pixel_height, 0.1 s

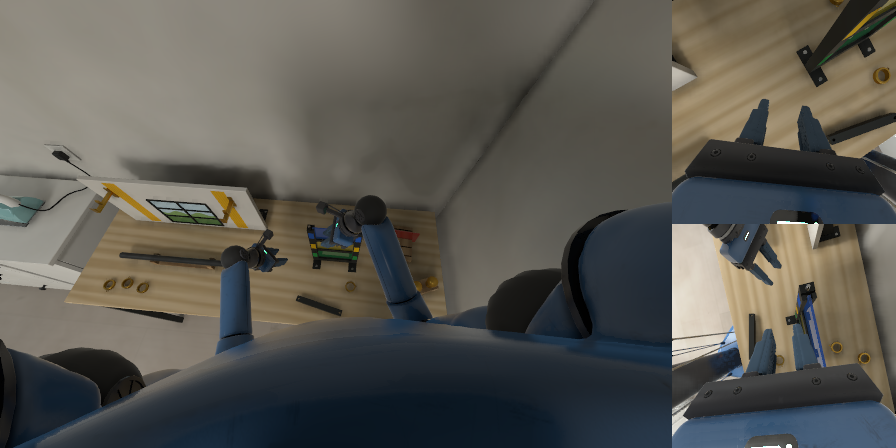R -26 681 316, -48 87 9, 15 -1 99, 26. L -212 858 325, 35 87 35, 70 0 -71, 42. Base. Camera 989, 0 88 48, 100 0 0

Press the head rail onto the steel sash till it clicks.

R323253276500504501522 L278256131 B500500500
